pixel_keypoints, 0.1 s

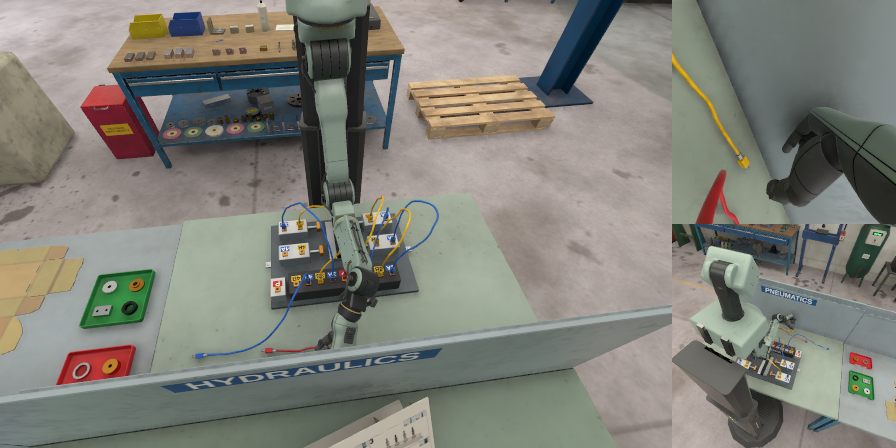R -40 388 890, -65 58 50, 18 75 -63, 32, tips 20 21 149, 19 92 150, 8 53 89, -13 49 80. Base. Camera 1033, -1 -62 -79

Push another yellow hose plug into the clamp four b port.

R513678508484692504486715510t500500500i500499500m500500500r500500500 B500500500
